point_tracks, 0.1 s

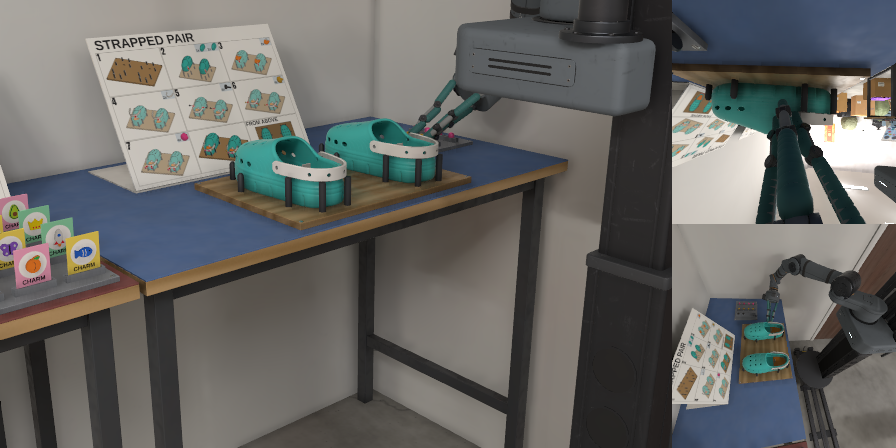R 167 -170 1678, -72 66 -21, 69 71 -13, 19. Base. Camera 449, 0 -95 -32
0: (462.9, 97.4, 1.703)
1: (413.5, 129.1, 1.681)
2: (427.6, 143.1, 1.675)
base: (0.000, 0.000, 0.000)

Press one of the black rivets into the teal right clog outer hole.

0: (461.2, 97.3, 1.699)
1: (413.5, 130.7, 1.676)
2: (424.2, 141.3, 1.672)
